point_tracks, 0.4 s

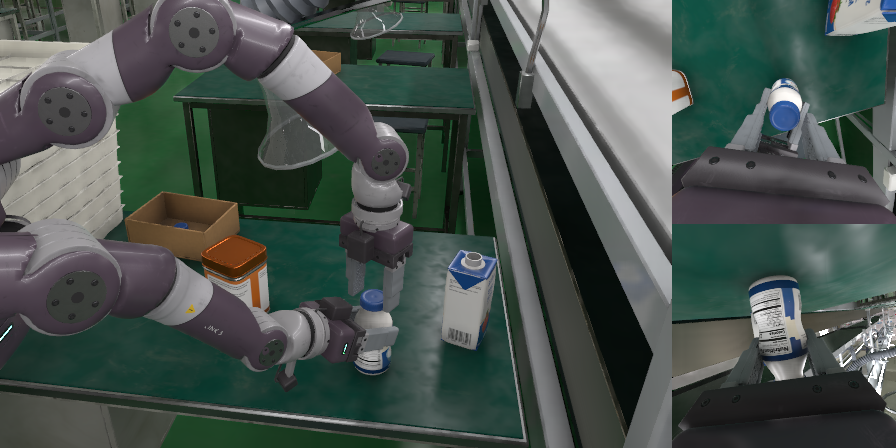R 58 155 914, 71 4 70, -64 -37 67, 57. L 55 102 884, -1 88 48, 77 31 -56, 53. Camera 653, 0 -88 -48
0: (315.1, 331.0, 0.830)
1: (390.5, 337.0, 0.888)
2: (356.0, 312.5, 0.940)
10: (375.5, 220.9, 0.826)
11: (392.8, 301.6, 0.863)
12: (352.9, 282.9, 0.904)

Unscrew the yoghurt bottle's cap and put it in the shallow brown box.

0: (315.1, 330.9, 0.830)
1: (389.4, 336.2, 0.890)
2: (357.0, 313.2, 0.939)
10: (375.1, 226.9, 0.829)
11: (392.3, 307.0, 0.866)
12: (352.5, 288.1, 0.907)
